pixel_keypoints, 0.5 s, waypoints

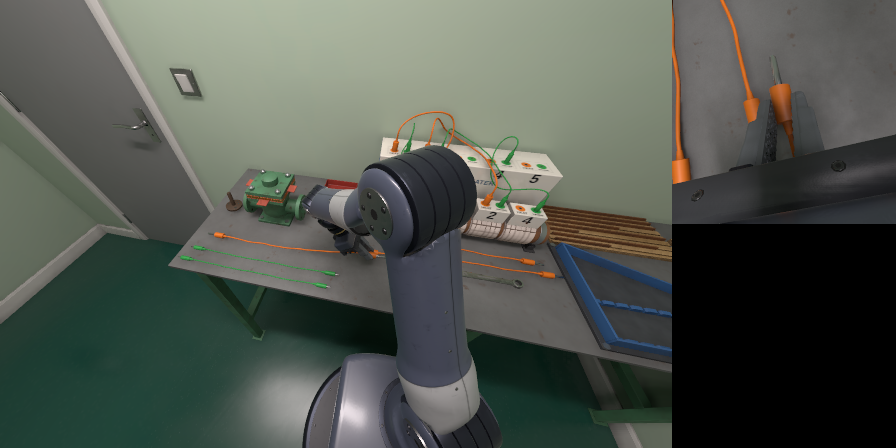R 96 86 662, 62 62 48, -22 72 -65, 15. Base. Head 12 48. Camera 1453, 0 -67 -74

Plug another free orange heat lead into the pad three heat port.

R553463248562523278558531294 B500500500
